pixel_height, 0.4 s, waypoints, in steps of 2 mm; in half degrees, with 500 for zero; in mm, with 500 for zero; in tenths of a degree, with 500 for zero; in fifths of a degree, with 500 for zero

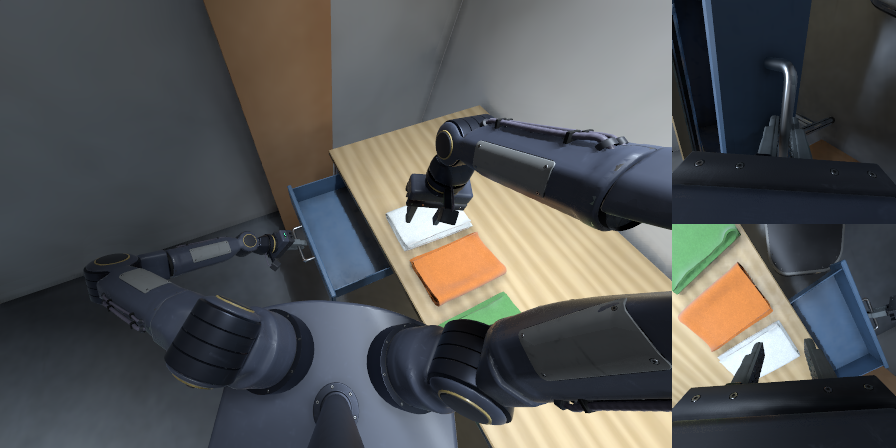R 196 494 298, 0 100 0, -99 0 10, 50. L -126 865 404, 71 64 29, -59 77 -25, 12. Base. Head 6 60. Camera 1555, 0 87 50, 100 0 0

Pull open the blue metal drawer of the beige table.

R422217531 L298245345500500500488 B500500500 E501500
